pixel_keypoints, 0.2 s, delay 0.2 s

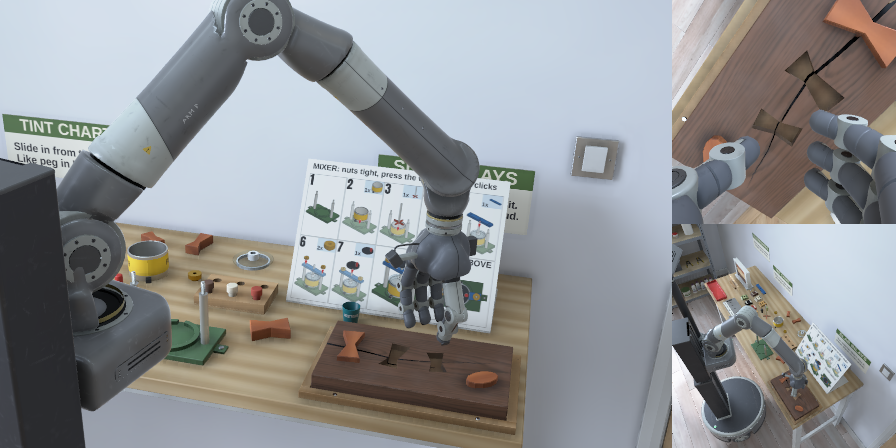R 170 168 1416, -3 92 40, -39 -38 84, 43, tips 0 -34 176, 30 31 178, 0 32 178, -30 32 178. Base. Camera 833, 3 -92 -40

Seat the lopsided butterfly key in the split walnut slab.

R546520549551620551534599544t500500500i500500499m500500500r500501500 B500500500
